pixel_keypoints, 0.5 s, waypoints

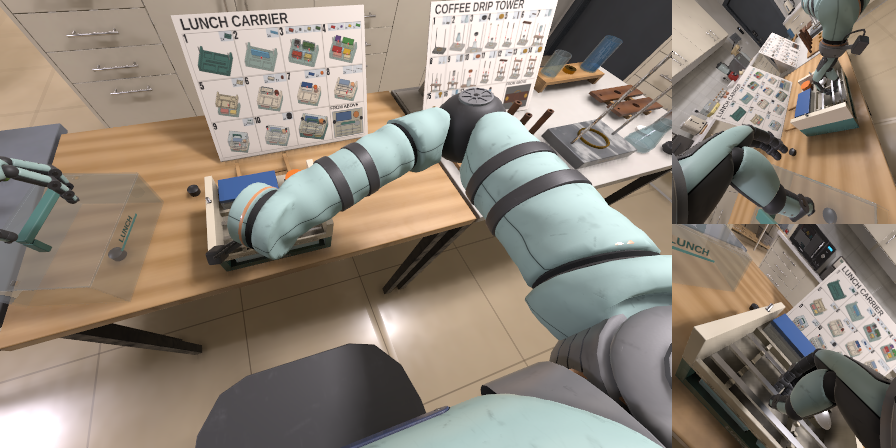R -132 8 487, -6 51 86, -31 -83 47, 2, tips 13 33 104, 17 47 105, 3 47 105. L -385 -13 322, -6 50 86, -52 72 -46, 61, tips 13 -3 104, 18 -76 105, 3 -76 106. Base. Camera 508, 6 -50 -86

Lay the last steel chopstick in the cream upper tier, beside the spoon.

R419448501433514498431496504t500496500i500504500m500504500 L106375499170517503232455497t500500500i500500500m500500500 B500500500
